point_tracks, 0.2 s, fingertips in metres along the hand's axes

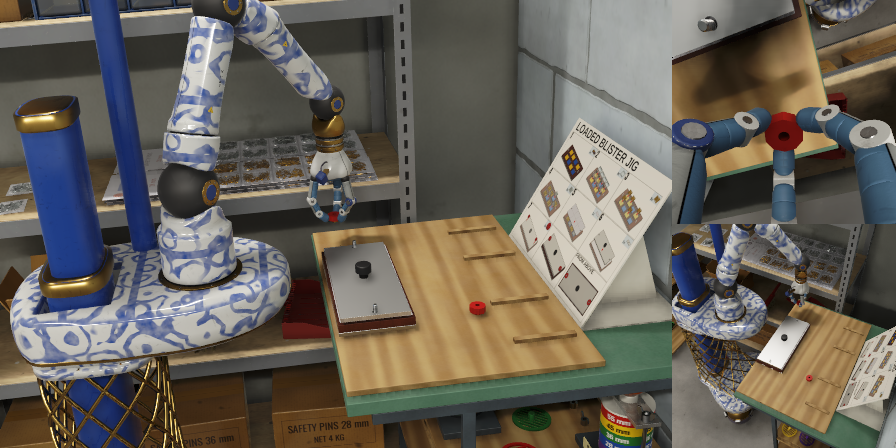R -4 -22 1791, 6 92 38, -74 -22 64, 24, tips 0 -20 146, 17 10 147, -18 11 146. Base. Camera 766, -6 -92 -39
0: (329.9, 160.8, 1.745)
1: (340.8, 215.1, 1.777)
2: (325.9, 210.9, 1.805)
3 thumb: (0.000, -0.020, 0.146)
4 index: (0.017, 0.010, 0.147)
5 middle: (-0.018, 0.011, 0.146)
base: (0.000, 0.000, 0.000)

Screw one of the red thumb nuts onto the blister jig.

0: (333.7, 163.8, 1.725)
1: (343.2, 217.2, 1.764)
2: (331.1, 215.6, 1.777)
3 thumb: (0.000, -0.015, 0.144)
4 index: (0.010, 0.006, 0.144)
5 middle: (-0.012, 0.007, 0.143)
